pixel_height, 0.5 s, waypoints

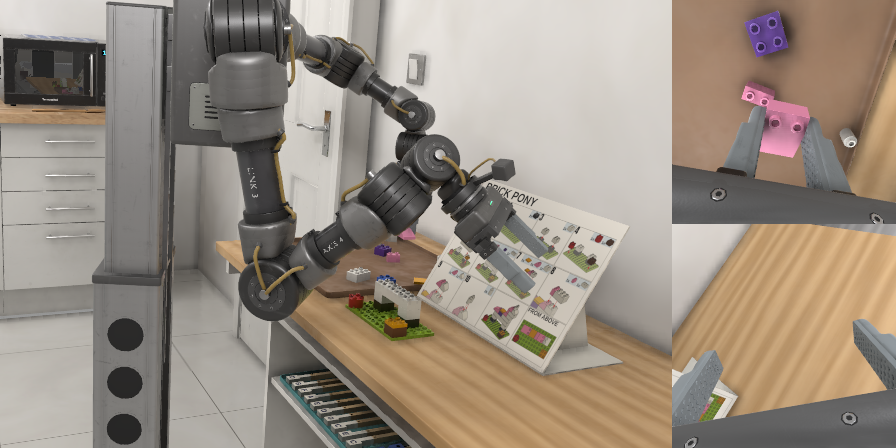R 309 314 1123, 76 63 -17, -36 19 -91, 110. L 209 481 1956, 0 100 0, 94 0 34, 30. Base. Camera 566, 2 24 97, 100 -7 0

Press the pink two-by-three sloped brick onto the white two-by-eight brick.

R530264252 L401231099500576500470
